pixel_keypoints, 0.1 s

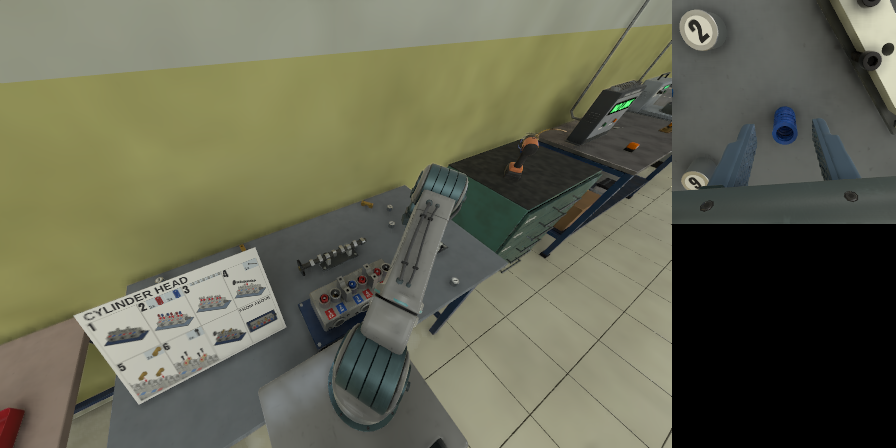R 321 50 998, 0 71 70, -2 70 -71, 46. Base. Head -29 45. Camera 779, 0 -71 -70

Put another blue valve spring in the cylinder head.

R577486500570512486571518515 B500500500
